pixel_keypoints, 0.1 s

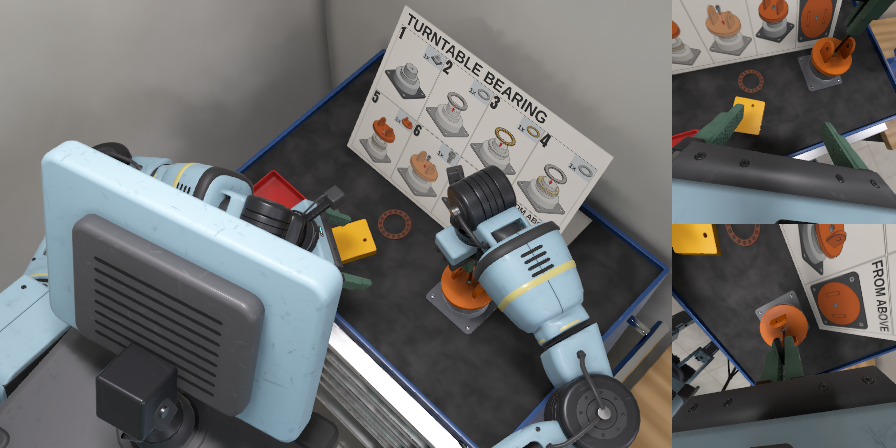R 210 59 1295, 8 45 89, 86 -49 17, 5. L 26 44 1333, 62 20 76, 27 85 -45, 106. Base. Camera 1332, -6 -45 -89

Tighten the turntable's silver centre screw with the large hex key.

R639506500629564499635550501 L466518500526592500504489500
